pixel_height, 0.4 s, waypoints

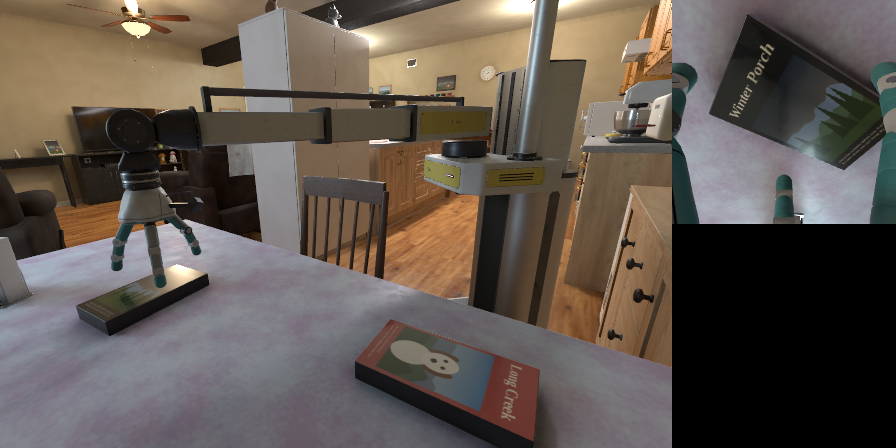R -353 237 549, -1 100 0, -50 -1 -86, 142, tips 0 -81 147, 71 41 147, -71 41 147. Camera 302, -1 29 96, 100 3 0

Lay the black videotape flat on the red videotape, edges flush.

R163283020t500500500i499500500m500499500
